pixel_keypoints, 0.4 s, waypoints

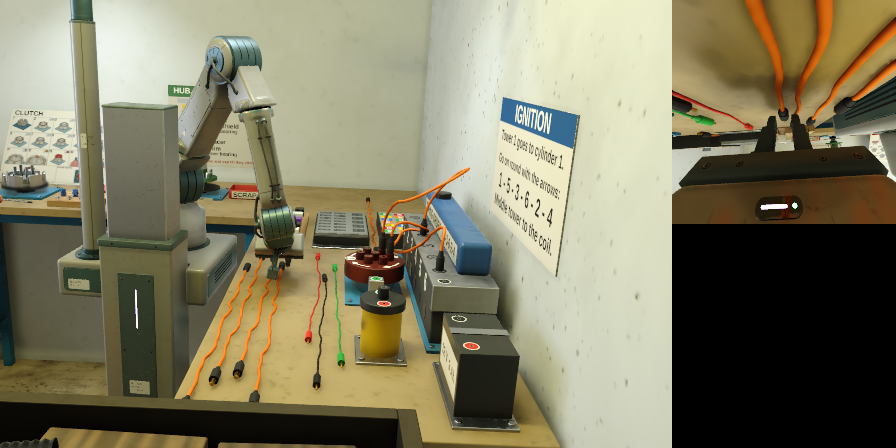R -133 90 1520, -4 42 91, -100 -3 -3, 20. Base. Camera 512, 4 -97 -26

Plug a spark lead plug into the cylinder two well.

R443530510453560509437559509 B500500500
